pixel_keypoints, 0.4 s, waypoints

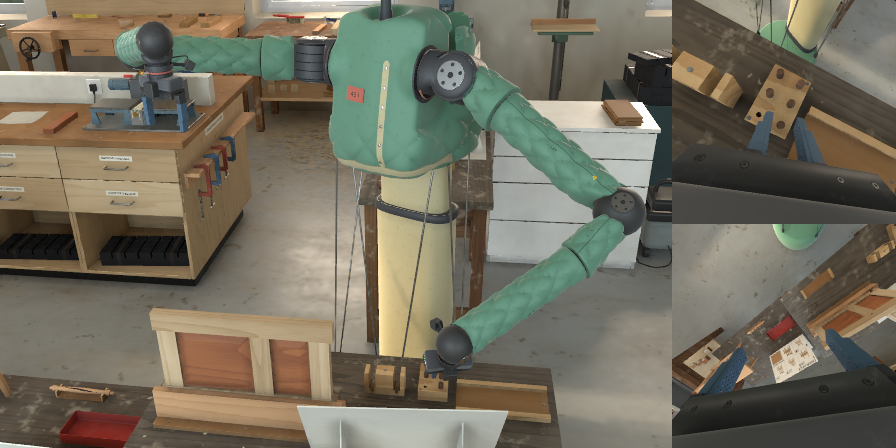R -428 -256 1815, 4 90 44, 82 23 -52, 110. L 269 378 1820, -2 49 87, 100 -7 6, 30. Base. Camera 1231, -4 -90 -44

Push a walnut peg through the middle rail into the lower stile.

R325279500 L611715507612735507595737507
